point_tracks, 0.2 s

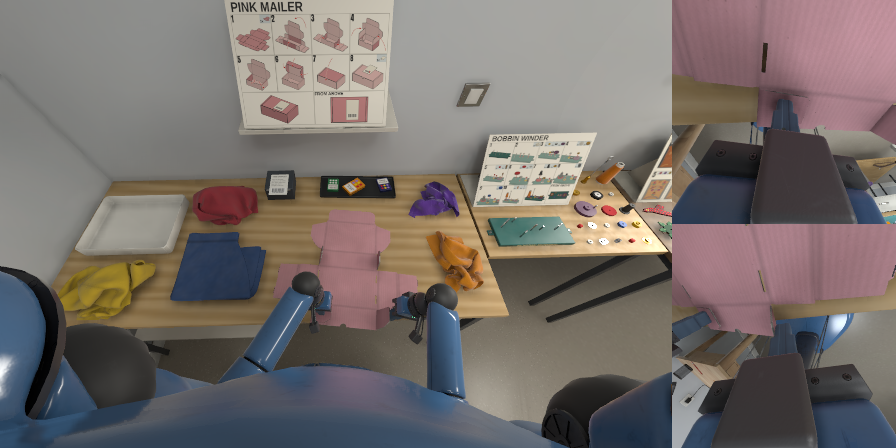R 178 294 848, -41 47 78, 90 30 30, 0. L -49 290 887, 14 56 82, 99 1 -17, 0. Base. Camera 918, 0 -55 -83
0: (414.5, 306.1, 0.754)
1: (387.7, 313.8, 0.845)
2: (392.9, 315.0, 0.851)
10: (313.2, 297.3, 0.789)
11: (323.5, 309.2, 0.885)
12: (317.7, 308.8, 0.888)
base: (0.000, 0.000, 0.000)

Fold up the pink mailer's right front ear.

0: (405.6, 304.2, 0.750)
1: (380.9, 312.4, 0.843)
2: (386.7, 313.6, 0.848)
10: (313.4, 297.7, 0.794)
11: (323.6, 309.5, 0.890)
12: (317.7, 309.1, 0.894)
